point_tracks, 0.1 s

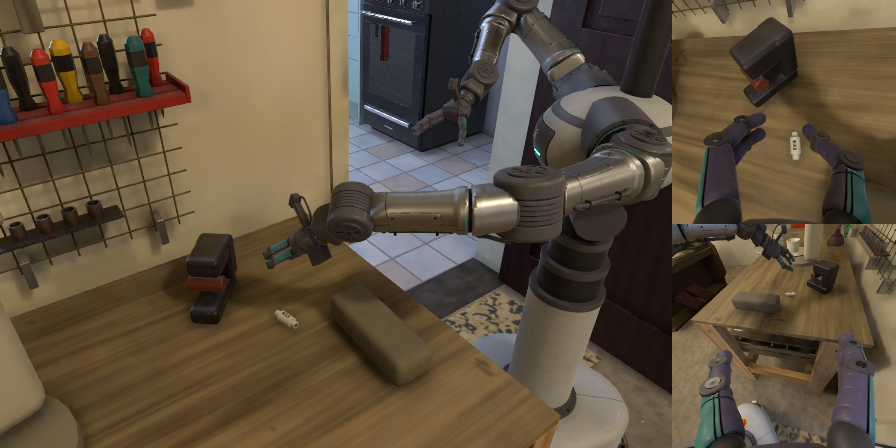R 200 -172 981, -57 74 -35, -77 -33 54, 83, tips 0 -50 96, 8 49 97, -8 49 97. L -84 52 777, -61 39 69, 70 -13 70, 29, tips 0 21 96, 8 -20 97, -8 -20 97. Camera 588, -2 -84 -54
0: (466.6, 94.7, 1.024)
1: (461.4, 141.3, 0.953)
2: (414.7, 128.9, 1.010)
3: (0.000, -0.050, 0.096)
4: (0.008, 0.049, 0.097)
5: (-0.008, 0.049, 0.097)
10: (327.1, 226.6, 0.695)
11: (292.9, 254.0, 0.795)
12: (267.9, 259.8, 0.760)
13: (0.000, 0.021, 0.096)
14: (0.008, -0.020, 0.097)
15: (-0.008, -0.020, 0.097)

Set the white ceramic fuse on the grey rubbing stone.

0: (465.2, 104.9, 1.035)
1: (460.0, 151.7, 0.964)
2: (413.9, 138.9, 1.021)
10: (327.3, 239.4, 0.706)
11: (293.6, 264.9, 0.806)
12: (269.0, 271.1, 0.771)
14: (0.008, -0.021, 0.096)
15: (-0.008, -0.021, 0.096)
